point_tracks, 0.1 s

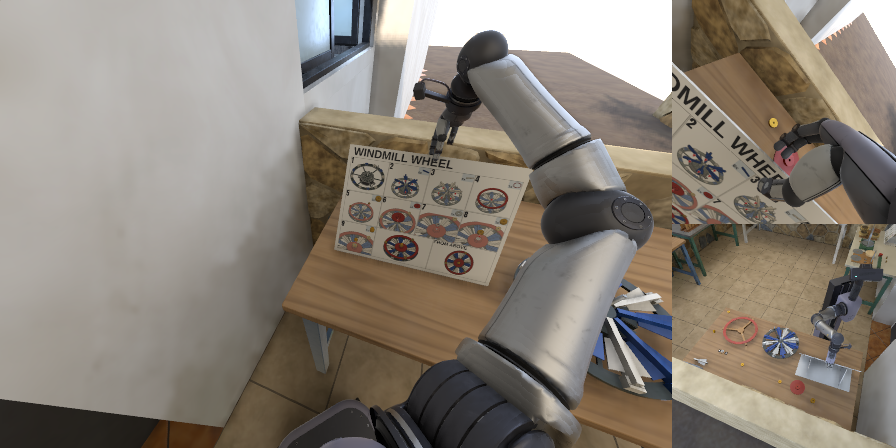R 240 -169 538, -9 85 52, 33 -47 82, 35, tips 13 15 104, 21 62 105, 6 62 105, -8 35 53. Base. Head -26 46. Camera 538, 0 -70 -72
0: (453.3, 95.6, 0.476)
1: (435.4, 155.3, 0.516)
2: (434.6, 150.4, 0.561)
3: (0.013, 0.015, 0.104)
4: (0.021, 0.062, 0.105)
5: (0.006, 0.062, 0.105)
6: (-0.008, 0.035, 0.053)
base: (0.000, 0.000, 0.000)
head: (-0.448, 0.798)

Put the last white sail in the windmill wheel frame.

0: (459.7, 78.3, 0.456)
1: (440.6, 141.8, 0.497)
2: (439.4, 137.9, 0.541)
3: (0.013, 0.016, 0.104)
5: (0.005, 0.063, 0.105)
6: (-0.009, 0.034, 0.055)
head: (-0.447, 0.798)
